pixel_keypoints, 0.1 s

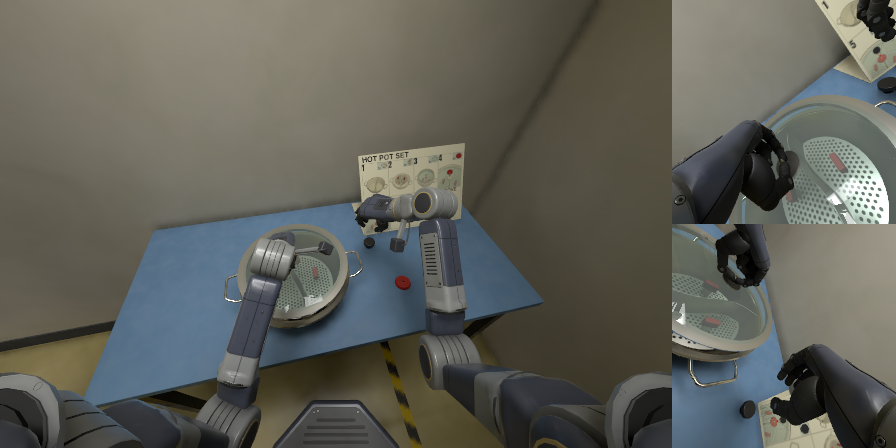R 101 5 687, 4 40 91, -87 -44 23, 26, tips 15 26 125, 21 67 125, 4 67 125, -13 68 122, -28 70 109. L -125 101 663, -1 61 79, 20 78 -60, 0, tips 18 -39 107, 19 -54 109, 7 -45 62, -10 -43 56, -22 -42 51. Base. Head 0 47. Camera 1490, 0 -68 -73

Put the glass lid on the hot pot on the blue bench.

R538472500539505501527497498t500500500i500500500m500500500r500500500l500500500 L449523523t502481487i504519484m500500500r500500500l500500500 B500500500
